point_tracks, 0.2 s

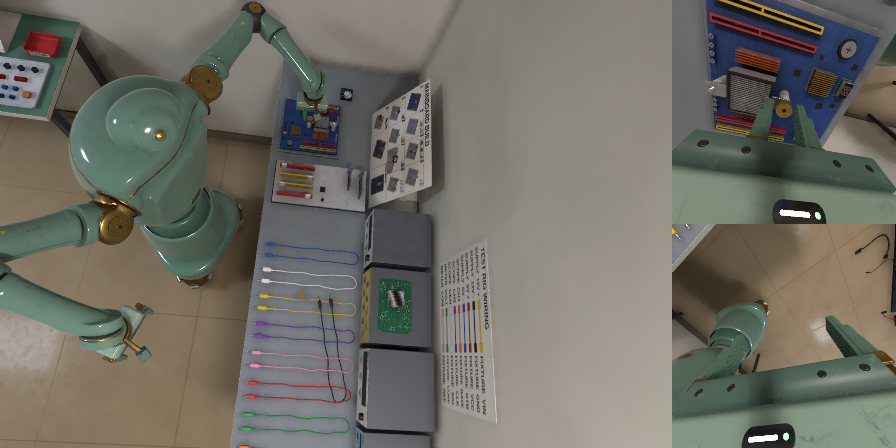R -511 280 995, -14 31 94, -40 85 -34, 110. L -99 -407 1492, -14 31 94, -99 -8 -12, 29. Base. Camera 1371, 14 -31 -94
0: (116.8, 330.2, 0.883)
1: (149.0, 308.9, 1.018)
2: (119.9, 357.3, 0.973)
10: (311.8, 97.5, 1.379)
11: (302.8, 116.0, 1.489)
12: (315.6, 117.4, 1.495)
base: (0.000, 0.000, 0.000)

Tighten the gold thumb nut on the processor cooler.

0: (116.7, 330.3, 0.883)
1: (149.0, 309.0, 1.017)
2: (119.9, 357.3, 0.973)
10: (311.6, 97.6, 1.380)
11: (303.2, 118.6, 1.486)
12: (314.8, 114.8, 1.499)
